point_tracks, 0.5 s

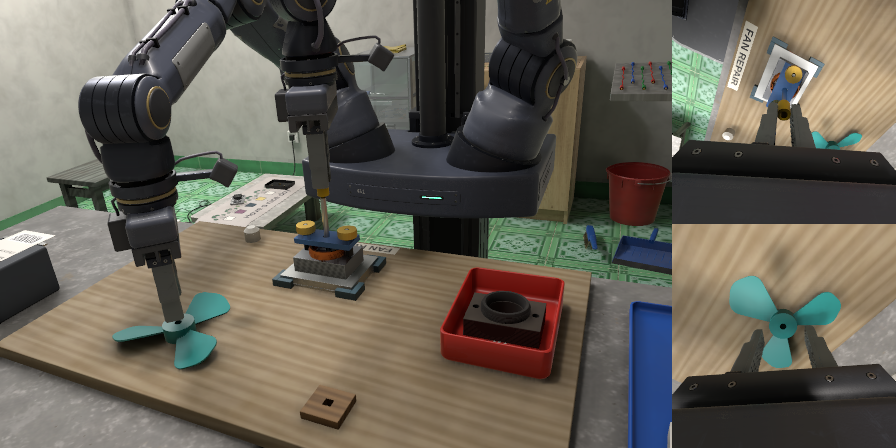R -194 88 637, 9 92 39, 30 35 -89, 48. L -19 -63 707, 9 91 40, -10 41 -91, 15. Base. Camera 386, -9 -91 -40
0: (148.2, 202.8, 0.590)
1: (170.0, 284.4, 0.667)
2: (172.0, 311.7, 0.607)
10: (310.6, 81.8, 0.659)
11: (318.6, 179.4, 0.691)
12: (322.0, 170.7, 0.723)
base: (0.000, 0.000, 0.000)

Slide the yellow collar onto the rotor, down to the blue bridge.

0: (148.7, 203.0, 0.590)
1: (170.4, 284.6, 0.667)
2: (172.4, 311.8, 0.607)
10: (312.1, 98.4, 0.667)
11: (320.5, 192.0, 0.706)
12: (322.4, 186.7, 0.724)
